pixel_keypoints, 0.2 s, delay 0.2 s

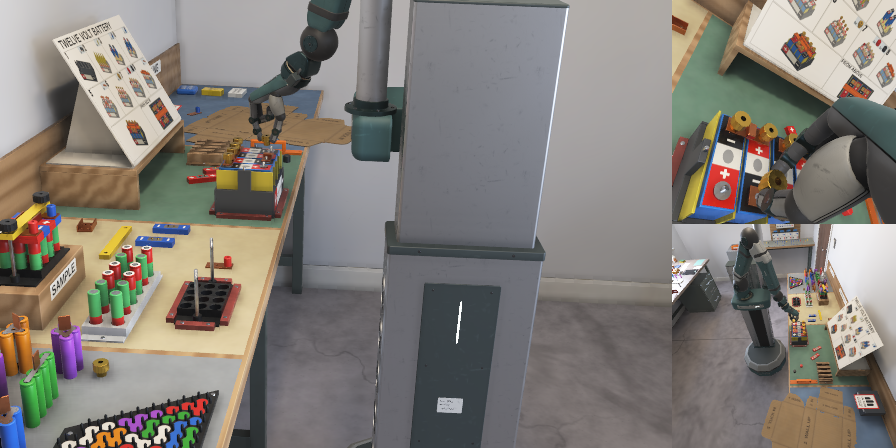R -148 -188 1640, -3 93 37, -89 -20 42, 7, tips 16 31 124, 16 62 126, 6 45 63. Base. Camera 1431, 4 -93 -37

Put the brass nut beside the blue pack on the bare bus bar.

R429290512434375512426372511t501509498i501489497m500500500 B500500500
